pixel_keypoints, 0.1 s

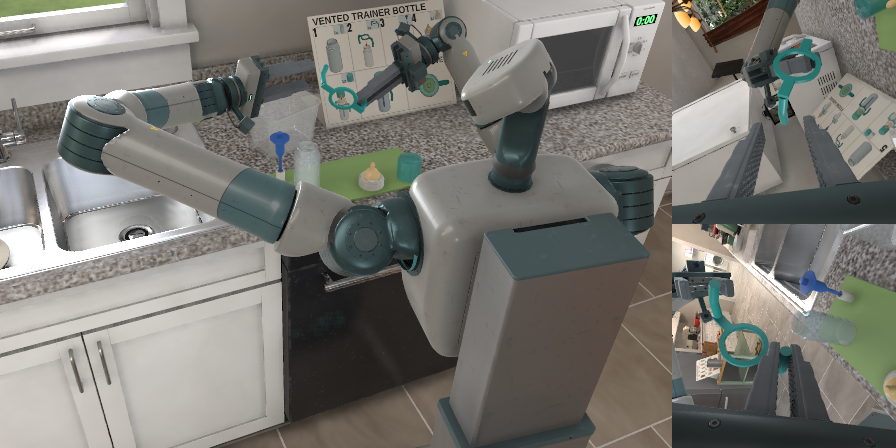R 57 -281 1591, -78 61 -12, 25 48 84, 11. L -68 -321 1510, 79 -31 53, -26 62 74, 46. Base. Camera 1008, 3 -78 -62

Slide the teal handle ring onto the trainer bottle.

R565268500524310503526319497 L435290511477291511484255511 B500500500
